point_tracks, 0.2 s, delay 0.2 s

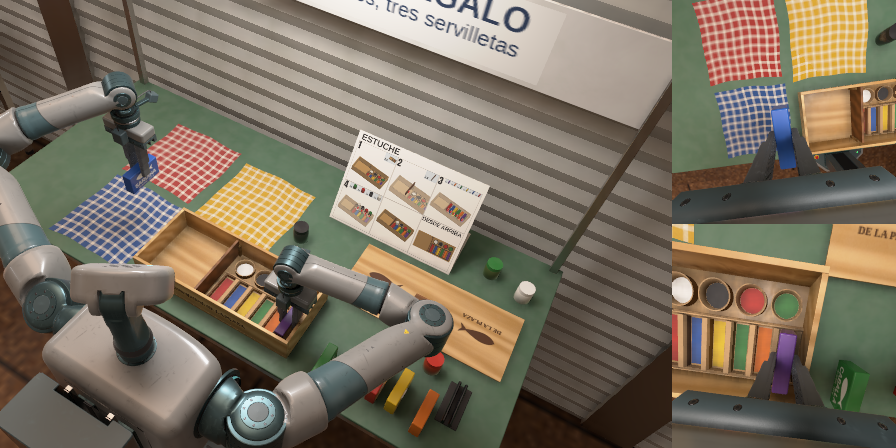R -125 258 1511, -9 64 77, 87 43 -26, 27. L -533 -151 1534, -8 64 77, 87 42 -26, 27. Base. Camera 1390, 8 -64 -77
0: (289.4, 295.3, 1.419)
1: (280.8, 315.3, 1.517)
2: (295.8, 323.7, 1.504)
10: (130.2, 134.1, 1.442)
11: (145.9, 171.0, 1.528)
12: (132.2, 164.2, 1.541)
base: (0.000, 0.000, 0.000)

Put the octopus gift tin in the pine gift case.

0: (289.3, 295.3, 1.419)
1: (278.4, 314.0, 1.519)
2: (298.1, 325.0, 1.503)
10: (130.1, 134.0, 1.442)
11: (144.8, 170.4, 1.529)
12: (133.1, 164.6, 1.539)
